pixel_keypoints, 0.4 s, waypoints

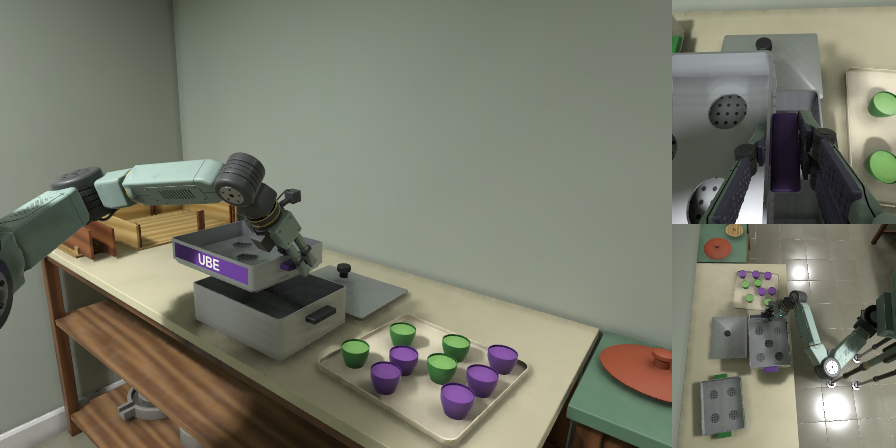R -76 76 927, 35 61 71, 79 22 -58, 28. Base. Camera 485, 2 -96 -27

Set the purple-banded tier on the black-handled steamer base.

R463524458483573454491578471 B500500500
